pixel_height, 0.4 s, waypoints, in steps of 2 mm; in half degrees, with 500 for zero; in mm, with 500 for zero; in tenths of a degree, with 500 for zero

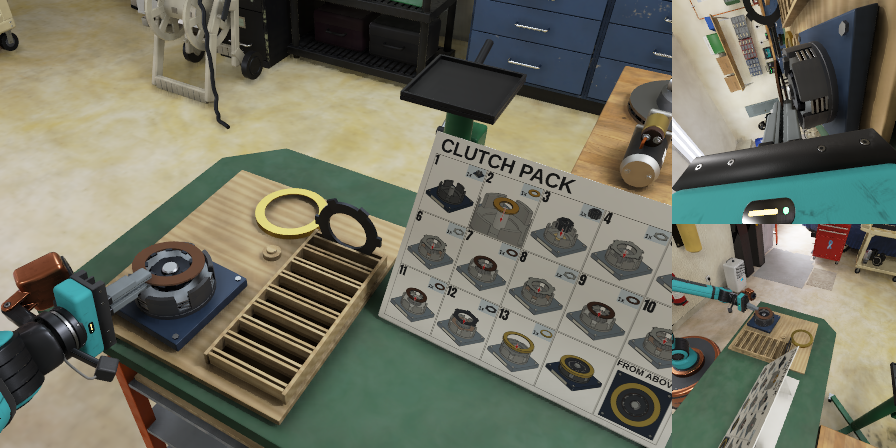R -292 632 607, 55 14 83, -7 99 -12, 2. Base. Camera 1629, -1 65 76, 100 1 0

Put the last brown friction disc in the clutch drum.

R141282496500499501498
